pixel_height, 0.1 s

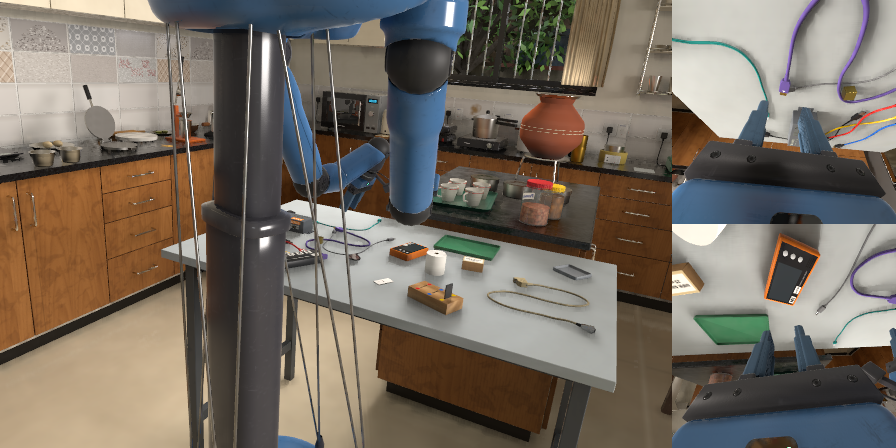R 282 406 1502, 12 90 42, -96 1 27, 31. L 71 452 1658, -35 91 23, -56 0 -83, 44. Base. Camera 556, 2 30 95, 100 -6 0

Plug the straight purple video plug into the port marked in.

R420208149500500500500 L348207094500500500500 B500500500
